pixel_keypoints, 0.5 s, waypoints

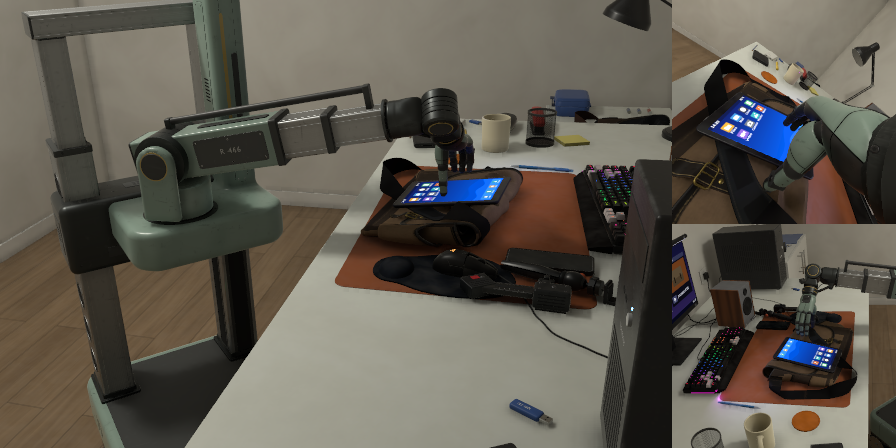R 249 -100 1494, 11 84 53, 40 -53 75, 90, tips 15 -6 124, 21 99 125, 4 99 125, -13 100 121. Camera 602, -4 -92 -39

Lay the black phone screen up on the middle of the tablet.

R627349465623446464638411462t500499500i500499500m500500500r500500500
